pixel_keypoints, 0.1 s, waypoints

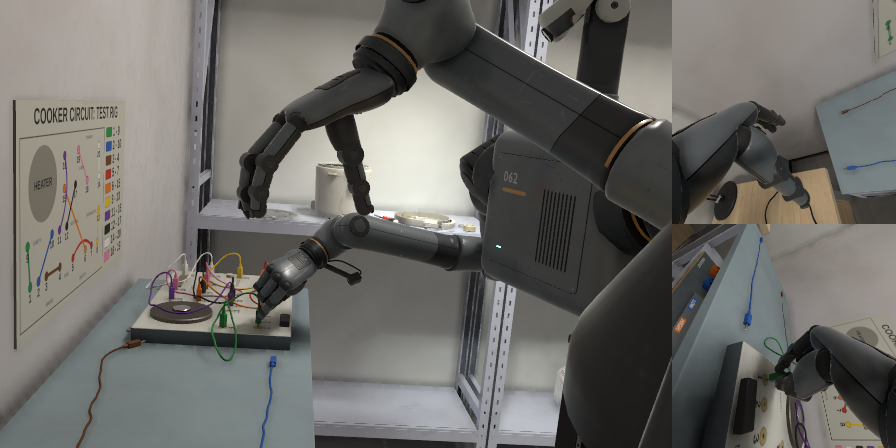R -142 168 1322, -65 75 15, -32 -9 -94, 0, tips 15 38 123, 24 57 125, 6 45 63, -14 43 56. L -27 -22 670, -8 98 17, 93 1 37, 96, tips 17 13 122, 29 -106 123, 6 -107 125, -18 -107 121. Base. Camera 468, 8 -98 -17

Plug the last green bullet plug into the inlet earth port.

R466565503429632503424633503t507524490i498473486m500500500r500500500 L481280501 B500500500
